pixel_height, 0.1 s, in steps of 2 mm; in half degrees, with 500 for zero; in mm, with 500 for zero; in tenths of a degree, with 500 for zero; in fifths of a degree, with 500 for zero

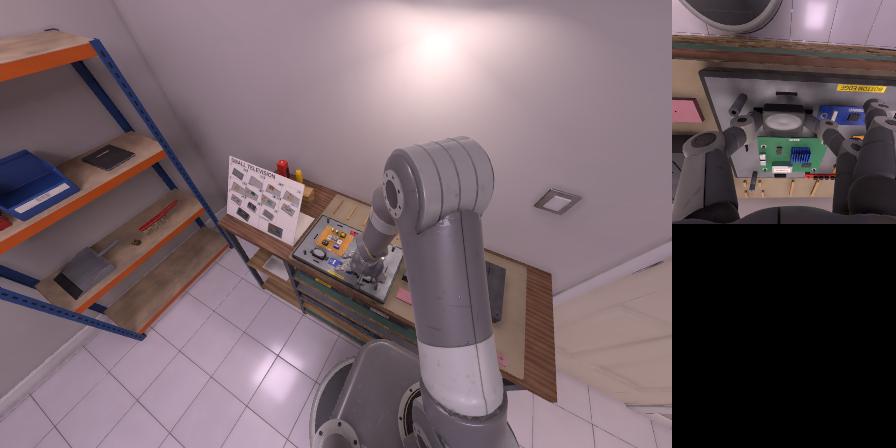R 115 827 391, 3 99 13, -88 -3 48, 54, tips 0 -41 176, 30 108 169, 0 37 178, -30 108 170. Base. Head 28 52. Camera 1743, 0 79 62, 100 0 0

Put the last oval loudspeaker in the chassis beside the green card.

R364274458500500500502t500498500i500500500m500502500r500500500 B500500500 E499500
